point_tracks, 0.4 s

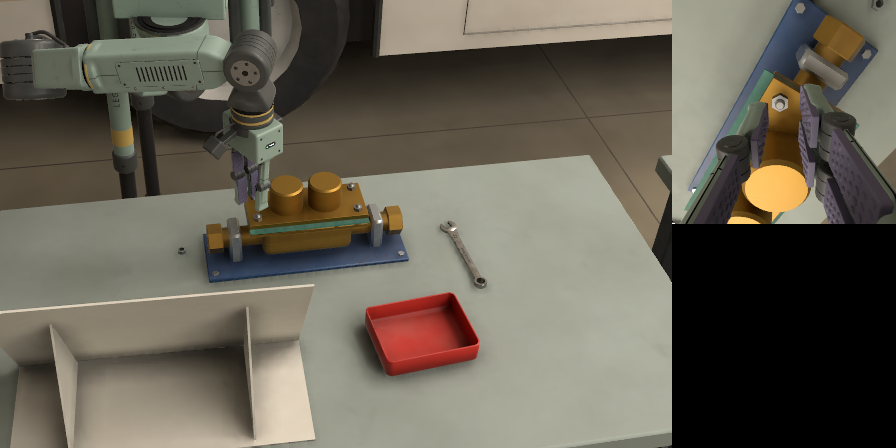R -130 -46 1559, -3 76 65, -67 -50 55, 22. Base. Camera 1130, 3 -76 -65
0: (251.7, 131.8, 1.481)
1: (261.6, 200.2, 1.547)
2: (245.2, 187.5, 1.570)
base: (0.000, 0.000, 0.000)

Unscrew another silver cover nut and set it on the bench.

0: (254.2, 135.3, 1.484)
1: (263.7, 203.6, 1.550)
2: (247.7, 190.7, 1.574)
